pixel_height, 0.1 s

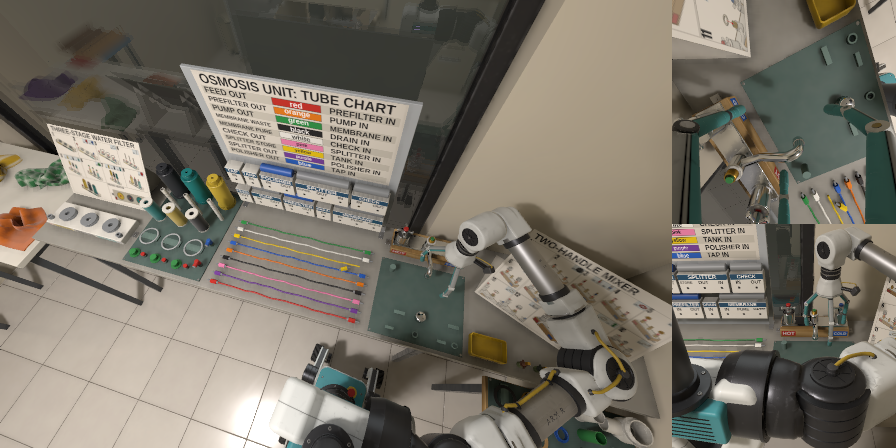R 351 868 321, 1 100 0, -95 1 -32, 135, tips 0 -72 200, 64 37 200, -65 37 200. Base. Camera 974, 0 86 51, 100 1 0

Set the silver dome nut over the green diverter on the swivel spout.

R437282097500500500481t500511500i490494500m510494500
